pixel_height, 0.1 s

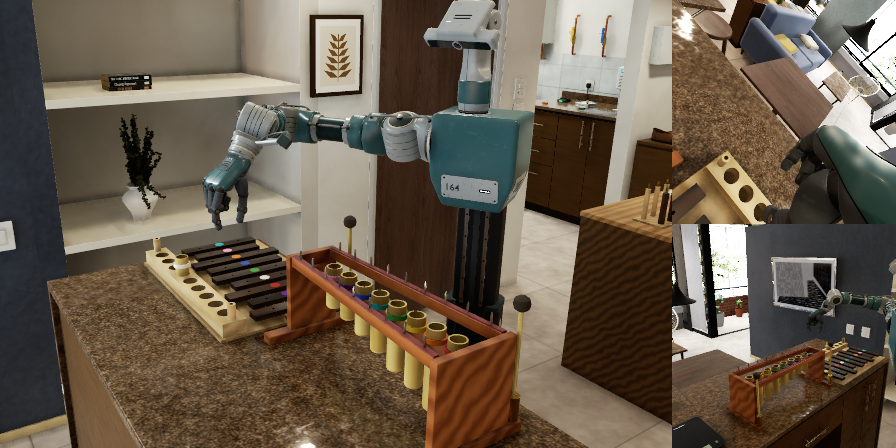R -223 433 1310, 0 100 0, -63 0 -78, 27, tips 15 17 124, 15 76 125, 6 44 74, -10 40 66, -21 39 59. Base. Camera 663, 0 32 95, 100 -1 0

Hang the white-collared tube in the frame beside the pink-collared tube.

R213222210500506500501t500500500i500500500m500500500l500500500
